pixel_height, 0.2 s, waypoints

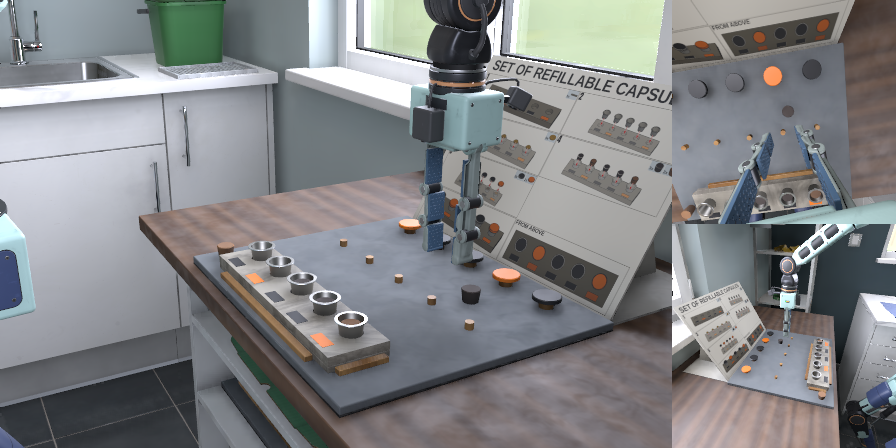R 134 328 854, -1 100 0, 56 0 -83, 40. Camera 424, 0 34 94, 100 0 0

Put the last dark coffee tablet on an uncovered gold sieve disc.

R470255074500500499500
